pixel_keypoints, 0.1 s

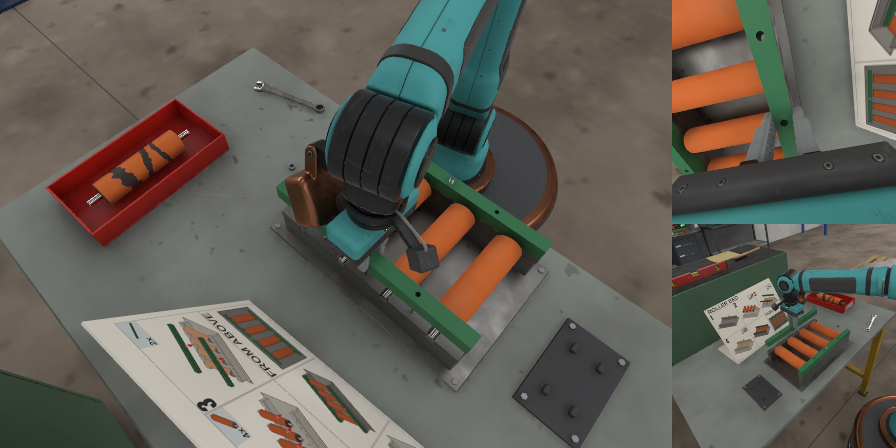R 45 41 582, 2 50 86, -69 63 -35, 22. Camera 650, -2 -50 -86

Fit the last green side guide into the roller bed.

R537484527537544516526558529
